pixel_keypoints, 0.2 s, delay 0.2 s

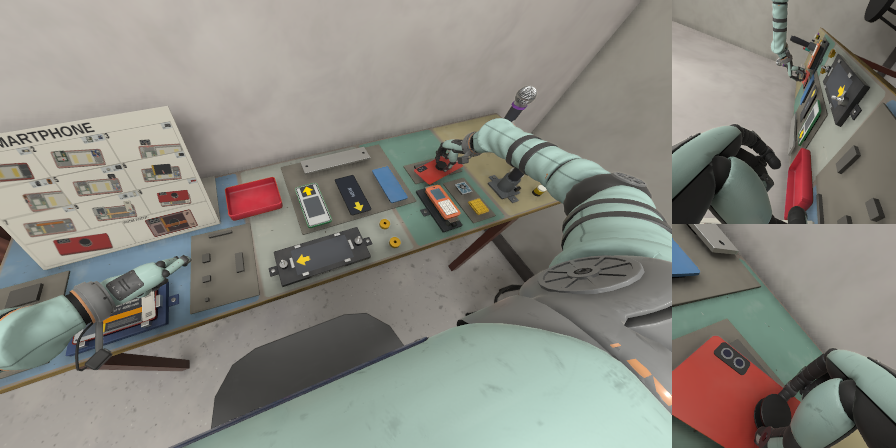R 346 -195 787, -2 53 85, -39 -78 48, 16, tips 13 19 104, 12 59 105, 5 36 55. L -321 96 487, 3 1 100, -77 64 2, 27, tips 13 -12 90, 13 -67 91, 5 -37 62. Base. Head -20 54. Camera 583, 2 -53 -85

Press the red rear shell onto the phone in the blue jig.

R622356467607407477603402468t501512497i501489497m500500498 L288591500334579500349560500t501500500i500500500m500500499 B500500500
